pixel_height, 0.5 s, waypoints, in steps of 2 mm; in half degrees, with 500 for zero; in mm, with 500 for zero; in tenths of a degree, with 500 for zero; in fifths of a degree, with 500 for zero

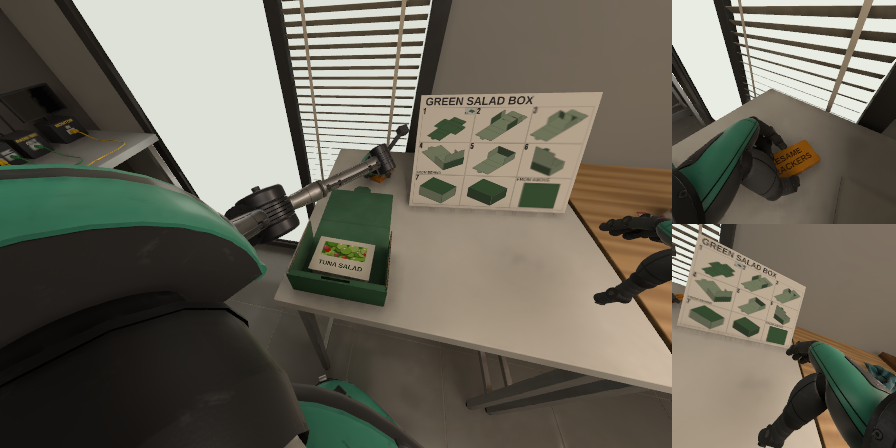R 408 320 202, -6 94 35, 53 -27 81, 96, tips 15 -18 119, 21 112 121, 4 113 122, -12 113 119, -28 110 98. L 135 459 688, 46 80 39, 64 0 -77, 26, tips 15 -17 124, 16 -73 126, 6 -44 68, -10 -41 60, -21 -39 55. Base. Head 41 42. Camera 1334, -4 72 69, 100 6 0

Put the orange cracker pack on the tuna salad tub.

Rt500500500i500501499m500500500r500500500l500500500 L380166449500500500485t501486498i501514498m500500495r500499497l500499497 B500500500
